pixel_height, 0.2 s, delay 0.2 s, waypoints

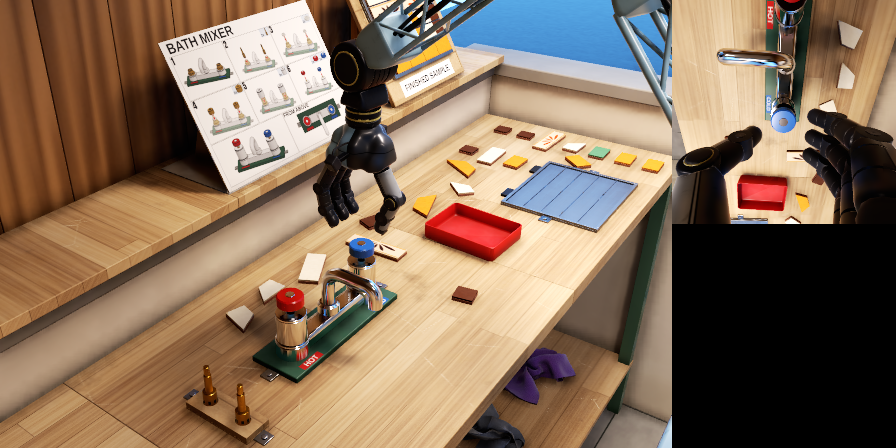R 36 632 1152, -1 100 1, -80 -2 60, 57, tips 0 -42 176, 30 39 178, 0 39 178, -30 39 178. Camera 820, -1 49 87, 100 2 0

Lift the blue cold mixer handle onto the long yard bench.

R361241133500500500488t500508500i500495500m500495500r500495500
